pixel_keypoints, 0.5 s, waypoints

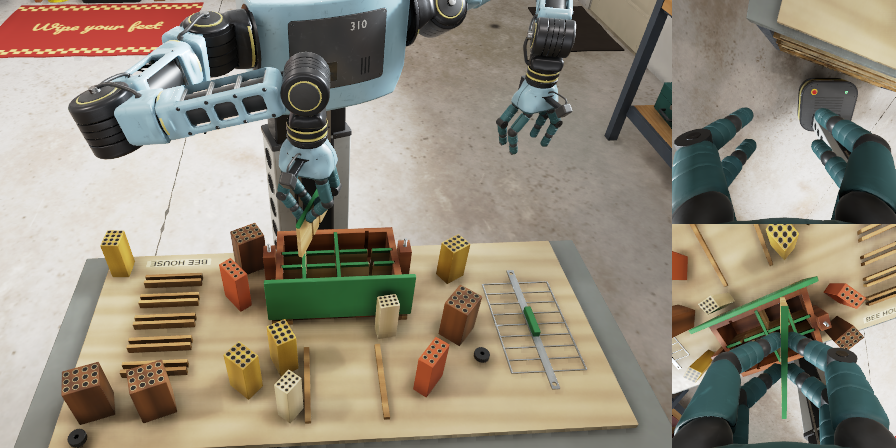R -44 -27 898, -1 74 68, -95 -21 22, 0, tips 19 -7 130, 19 8 131, -19 8 130, -19 -8 130. L 394 -176 1152, 0 74 67, -93 24 -27, 59, tips 19 38 131, 19 -38 131, -19 -38 131, -19 38 131. Base. Camera 1681, 0 -74 -67

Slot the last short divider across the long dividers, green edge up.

R541416569543499566532500560t500527482i500460467m500462468r500536471 L700296501669379500704368501t500500500i500499500m500499500r500500500 B500500500
